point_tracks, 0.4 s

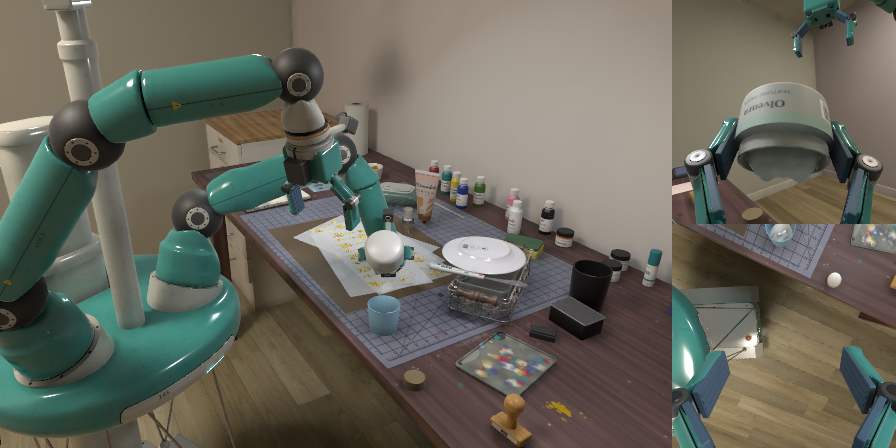R -18 -9 833, 15 80 58, 82 23 -52, 95. L 97 58 1056, -15 -11 -98, -99 4 15, 74. Camera 1443, -1 -91 -41
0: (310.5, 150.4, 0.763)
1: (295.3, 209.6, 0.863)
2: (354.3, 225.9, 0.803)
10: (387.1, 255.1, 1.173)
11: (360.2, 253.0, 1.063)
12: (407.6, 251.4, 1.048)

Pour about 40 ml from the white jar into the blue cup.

0: (310.3, 150.3, 0.763)
1: (295.2, 209.6, 0.863)
2: (354.2, 225.9, 0.803)
10: (386.1, 254.9, 1.174)
11: (368.1, 249.0, 1.057)
12: (410.3, 255.8, 1.052)
